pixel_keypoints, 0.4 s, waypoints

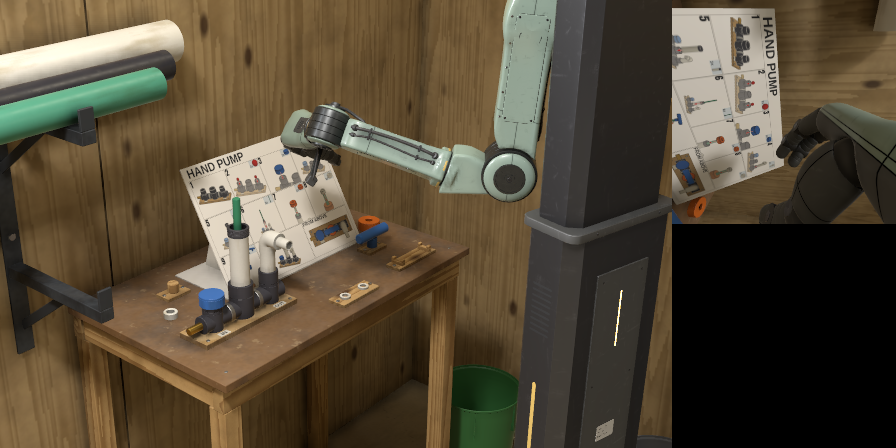R -35 -148 2159, 38 27 88, -80 -39 46, 60, tips 19 17 149, 31 95 150, 8 96 150, -13 49 80. Base. Camera 1801, 0 -92 -40

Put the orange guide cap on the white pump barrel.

R495363568526425556499402561t500500500i500500500m500500500r500500500 B500500500
